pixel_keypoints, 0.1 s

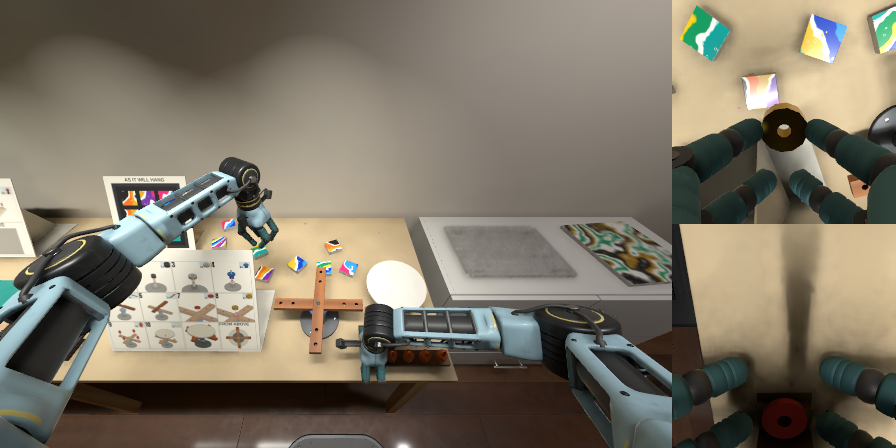R 91 373 619, 0 73 68, 0 -68 73, 37, tips 19 -26 111, 19 27 111, -19 26 111, -19 -27 111. L -223 46 667, -1 73 68, 94 24 -25, 25, tips 18 21 131, 19 -21 131, -19 -13 129, -19 11 129. Base. Head 0 43. Camera 697, 0 -73 -68

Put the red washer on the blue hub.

R537675500533714505531685495t500503498i500496498m500497498r500504498 L415475499429523502420520497t500496499i499506498m500498501r500502501 B500500500
